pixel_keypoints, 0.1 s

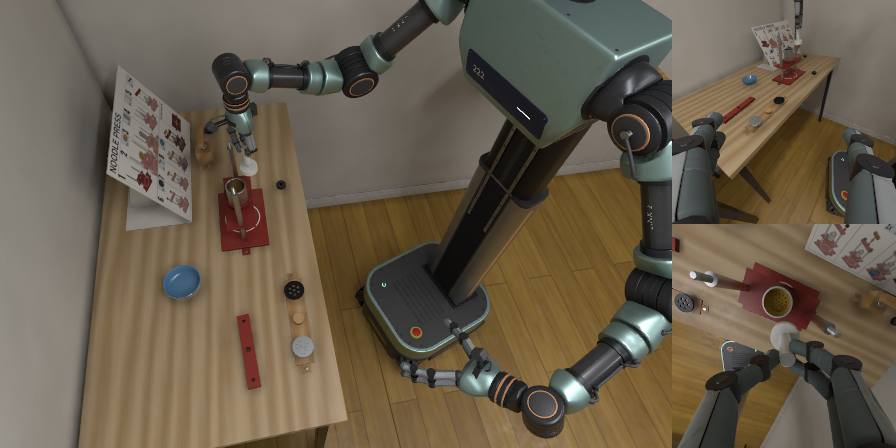R -236 -195 1151, -4 54 84, -59 -69 41, 7, tips 0 -12 145, 12 14 147, -12 11 146. L 193 255 916, -70 -30 64, 69 -52 51, 126, tips 0 75 145, 12 -74 147, -12 -74 147. Base. Camera 1152, 5 -54 -84

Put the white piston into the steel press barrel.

R399346496408400498404393495t500508496i500491496m500495498 L644727500611648500570717500 B500500500
